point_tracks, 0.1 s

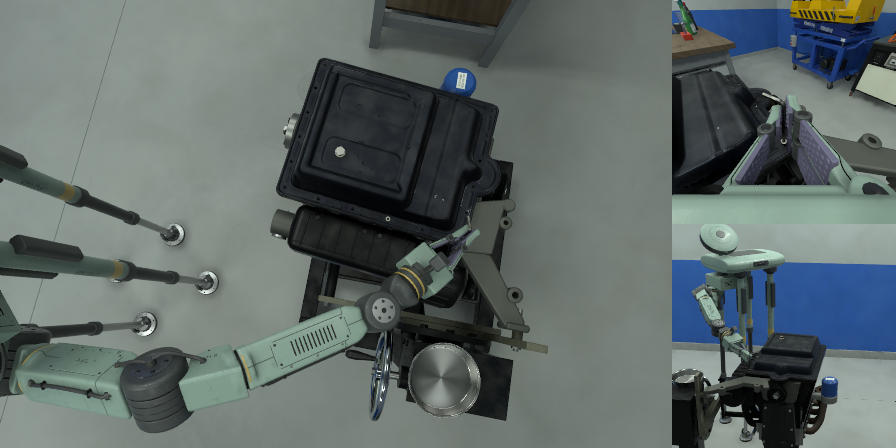R 252 22 877, 75 -53 40, 62 77 -13, 4. Camera 1885, 0 -17 -99
0: (423.3, 269.7, 0.829)
1: (460.2, 229.7, 0.879)
2: (468.2, 239.1, 0.875)

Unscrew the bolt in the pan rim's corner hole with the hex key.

0: (427.2, 273.8, 0.827)
1: (460.5, 230.8, 0.878)
2: (467.9, 238.1, 0.876)
